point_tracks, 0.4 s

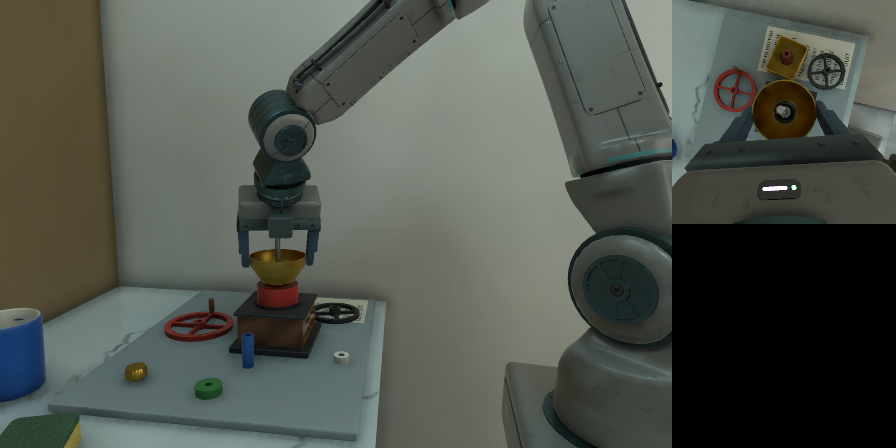R -89 51 697, -10 77 63, 98 -1 18, 87. Camera 316, 1 -99 -17
0: (278.9, 192.9, 0.621)
1: (241.6, 256.8, 0.687)
2: (311.5, 255.0, 0.706)

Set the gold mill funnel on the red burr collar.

0: (278.8, 198.7, 0.622)
1: (245.0, 261.9, 0.690)
2: (308.3, 260.0, 0.707)
